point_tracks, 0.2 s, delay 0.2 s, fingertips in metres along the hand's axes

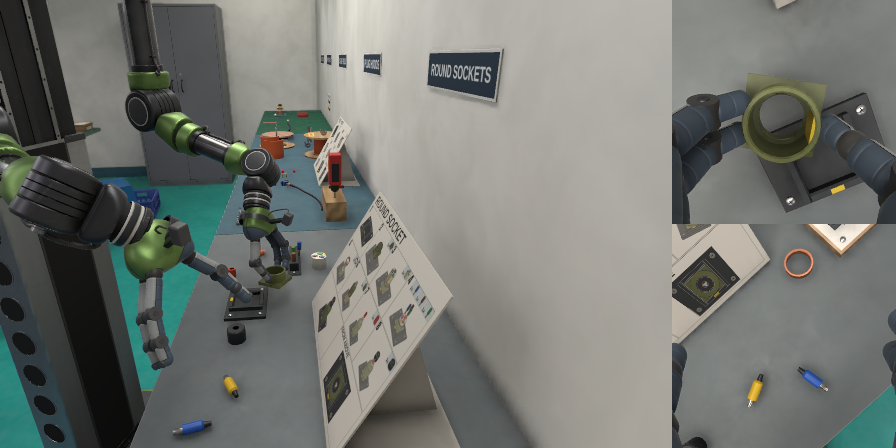R -175 131 566, 51 86 8, -52 38 -77, 126, tips 0 -75 146, 12 74 147, -12 74 147. L -142 105 964, 25 93 26, -38 34 -86, 42, tips 0 29 145, 12 -29 147, -12 -30 146. Base. Camera 531, 0 -93 -37
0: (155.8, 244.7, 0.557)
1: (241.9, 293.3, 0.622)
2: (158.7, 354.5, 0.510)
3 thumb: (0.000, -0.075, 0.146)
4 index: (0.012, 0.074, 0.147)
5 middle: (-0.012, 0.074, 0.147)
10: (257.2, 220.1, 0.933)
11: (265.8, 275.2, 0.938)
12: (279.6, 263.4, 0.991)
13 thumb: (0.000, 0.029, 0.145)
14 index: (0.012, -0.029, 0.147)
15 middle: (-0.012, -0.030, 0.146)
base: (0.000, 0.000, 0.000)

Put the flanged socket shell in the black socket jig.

0: (155.6, 244.7, 0.556)
1: (241.8, 293.2, 0.622)
2: (158.6, 354.5, 0.510)
10: (250.7, 217.1, 0.931)
11: (254.1, 272.0, 0.937)
12: (271.0, 264.9, 0.970)
13 thumb: (0.000, 0.013, 0.140)
14 index: (0.012, -0.016, 0.143)
15 middle: (-0.012, -0.016, 0.143)
